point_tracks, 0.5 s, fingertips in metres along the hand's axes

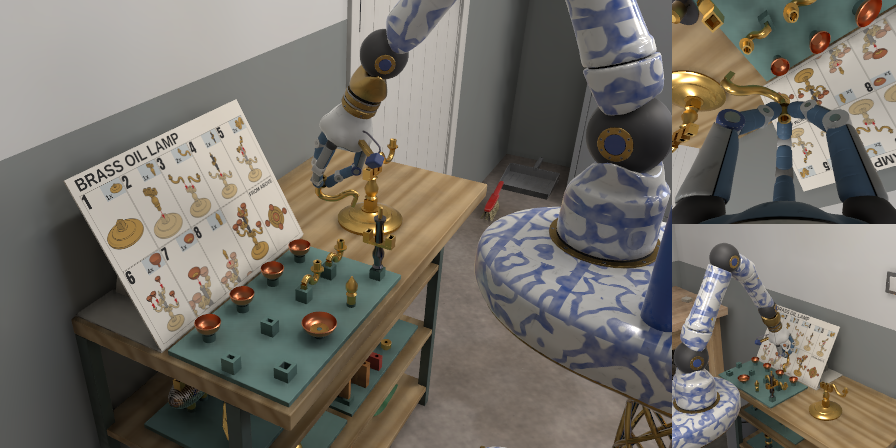R -22 -81 1186, -38 71 60, -93 -30 -23, 10, tips 0 -12 146, 11 7 146, -12 8 147. Base. Camera 712, 1 -87 -49
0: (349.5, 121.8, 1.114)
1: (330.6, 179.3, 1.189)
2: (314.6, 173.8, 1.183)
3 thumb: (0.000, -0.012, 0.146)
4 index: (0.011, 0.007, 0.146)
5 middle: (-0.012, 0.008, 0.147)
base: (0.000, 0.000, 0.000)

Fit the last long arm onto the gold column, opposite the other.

0: (353.7, 102.6, 1.146)
1: (338.1, 160.4, 1.222)
2: (328.1, 160.0, 1.213)
3 thumb: (0.000, 0.004, 0.137)
4 index: (-0.012, -0.003, 0.130)
5 middle: (0.012, -0.007, 0.129)
